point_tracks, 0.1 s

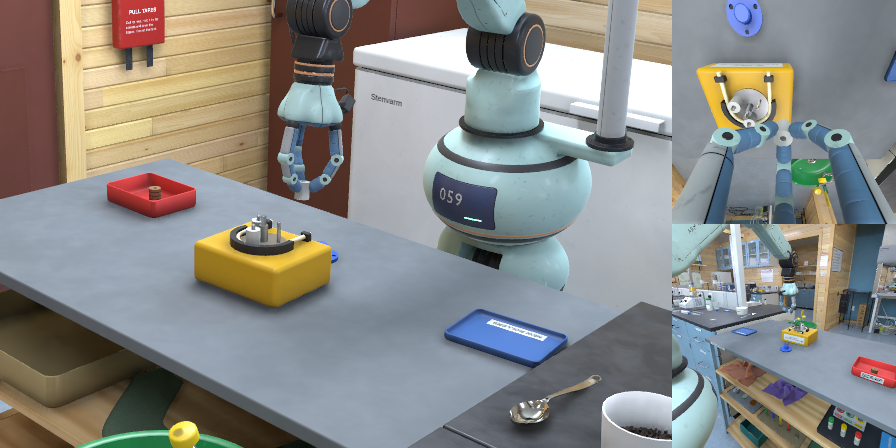R -48 -63 1617, -10 97 21, 39 23 -89, 16, tips 0 -16 146, 12 8 145, -15 8 146. Base. Camera 680, 5 -94 -35
0: (310.3, 101.3, 1.591)
1: (298.7, 178.8, 1.633)
2: (307.4, 183.5, 1.601)
3: (0.000, -0.016, 0.146)
4: (0.012, 0.008, 0.145)
5: (-0.015, 0.008, 0.146)
base: (0.000, 0.000, 0.000)

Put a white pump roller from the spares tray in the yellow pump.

0: (286.3, 104.1, 1.596)
1: (280.6, 179.9, 1.644)
2: (285.3, 183.8, 1.626)
3: (0.000, 0.001, 0.136)
4: (-0.010, -0.005, 0.130)
5: (0.007, -0.006, 0.131)
